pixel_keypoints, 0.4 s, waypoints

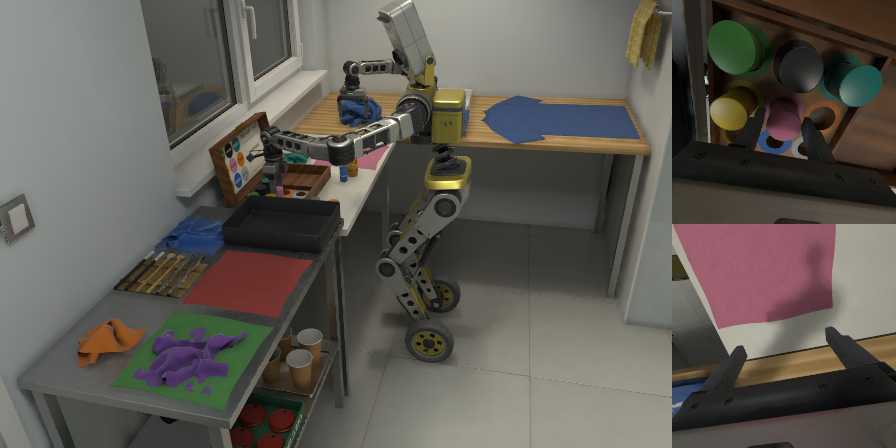R 79 -498 2627, 5 88 47, -96 -8 25, 110. L -215 -123 2115, 5 88 47, 26 -47 84, 51. Base. Camera 959, -5 -88 -48

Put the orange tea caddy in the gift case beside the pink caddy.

R515297500 L436389492443430492436442492 B500500500
